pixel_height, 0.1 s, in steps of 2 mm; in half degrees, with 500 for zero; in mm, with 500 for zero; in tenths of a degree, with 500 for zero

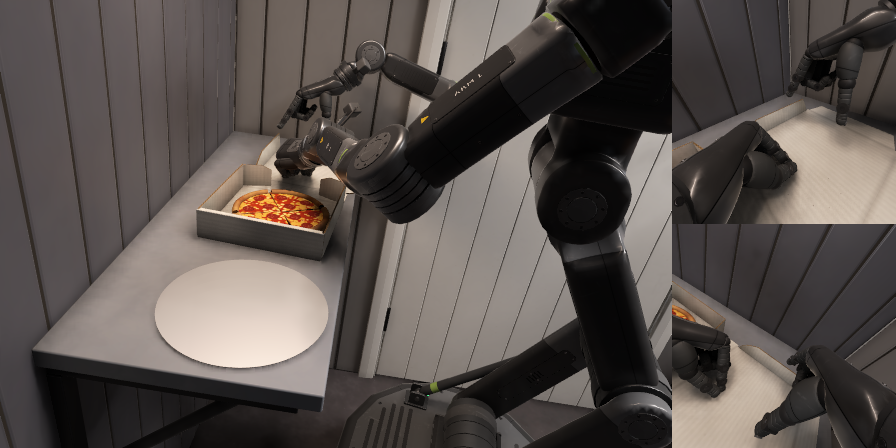R -28 369 1131, -14 97 -20, -99 -14 1, 66, tips 23 -6 125, 15 106 124, 6 44 76, -10 41 69, -22 39 63. L -19 434 1033, 20 82 54, 84 14 -52, 0, tips 22 -42 124, 18 -51 126, 6 -45 63, -10 -43 56, -22 -42 51. Base. Camera 1248, 6 47 88, 99 -12 0

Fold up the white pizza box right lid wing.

R305130439500500500504t493497499i500499501m500499498r500500497l501500496 L303179399497499500500t494490496i501512495m500501501r500500500l501500500 B500500500
